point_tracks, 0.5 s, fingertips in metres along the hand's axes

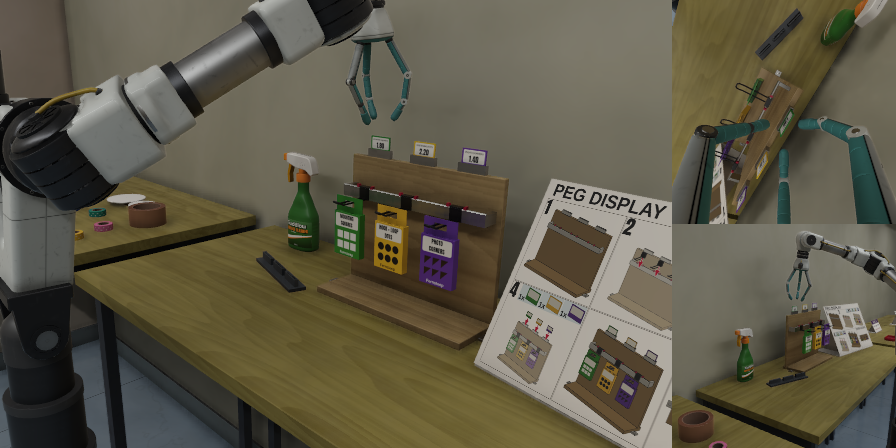R 85 -218 1169, 10 93 34, 72 -31 62, 49, tips 0 -31 200, 27 15 199, -27 15 200. Base. Camera 485, 1 -96 -27
0: (372.4, 52.9, 1.128)
1: (365.4, 118.1, 1.148)
2: (388.7, 111.5, 1.190)
3 thumb: (0.000, -0.031, 0.200)
4 index: (0.027, 0.015, 0.199)
5 middle: (-0.027, 0.015, 0.200)
base: (0.000, 0.000, 0.000)

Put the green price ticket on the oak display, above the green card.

0: (362.1, 28.6, 1.095)
1: (357.5, 96.5, 1.120)
2: (381.7, 88.4, 1.161)
3 thumb: (0.000, -0.031, 0.199)
4 index: (0.028, 0.016, 0.199)
5 middle: (-0.028, 0.016, 0.200)
